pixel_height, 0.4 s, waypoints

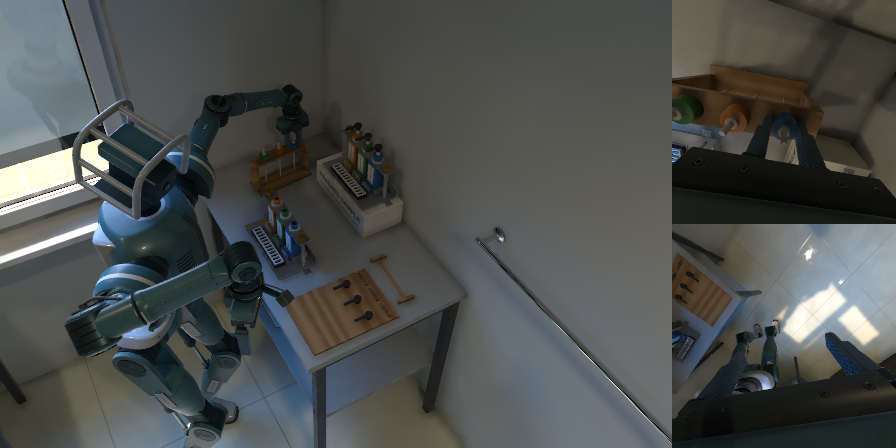R -167 1123 781, 0 100 0, -11 0 -99, 110. L -142 1491 1848, 0 100 0, 85 1 52, 32. Base. Camera 1640, 1 72 69, 100 -1 0

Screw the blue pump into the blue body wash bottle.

L292135180500500500489
